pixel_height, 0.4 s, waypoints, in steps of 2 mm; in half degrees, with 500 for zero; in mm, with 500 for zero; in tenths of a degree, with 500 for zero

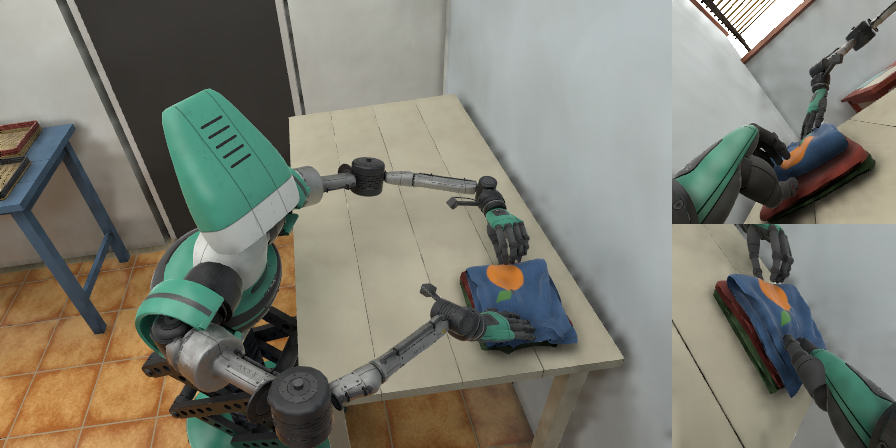R 234 933 636, 6 100 -3, 87 -4 49, 30, tips 56 104 74, 26 144 96, 4 153 103, -17 145 97, -40 123 85. L 326 892 861, 5 67 -74, -6 74 67, 27, tips 15 -26 124, 21 -68 125, 4 -68 125, -12 -68 122, -28 -71 109. Base. Camera 1751, -7 65 76, 99 11 0

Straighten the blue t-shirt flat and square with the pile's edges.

R486347409500500500499t500500500i501500500m500502496r500500500l500500500 L505263429500500500499t500500500i500500500m500500500r500500500l500500500 B500500500
